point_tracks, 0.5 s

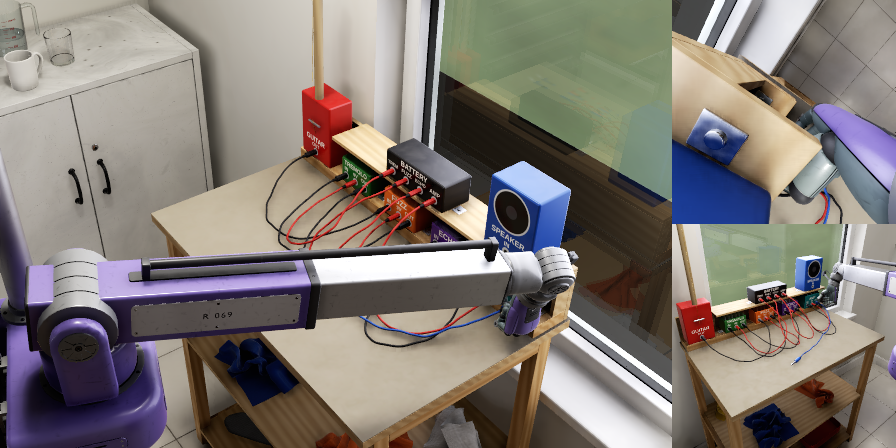R 328 165 1707, -44 -8 89, 25 94 21, 0, tips 15 35 105, 19 61 104, 7 33 70, -8 29 65, -17 31 57. Base. Camera 2053, 0 -80 -61
0: (540.2, 317.1, 1.600)
1: (499.6, 301.4, 1.705)
2: (501.7, 310.7, 1.709)
3: (0.015, 0.035, 0.105)
4: (0.019, 0.061, 0.104)
5: (0.007, 0.033, 0.070)
6: (-0.008, 0.029, 0.065)
7: (-0.017, 0.031, 0.057)
base: (0.000, 0.000, 0.000)

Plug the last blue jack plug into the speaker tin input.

0: (539.2, 322.9, 1.575)
1: (496.7, 305.8, 1.679)
2: (499.6, 317.8, 1.684)
3: (0.017, 0.030, 0.104)
4: (0.018, 0.066, 0.105)
5: (0.007, 0.036, 0.084)
6: (-0.009, 0.031, 0.074)
7: (-0.017, 0.032, 0.066)
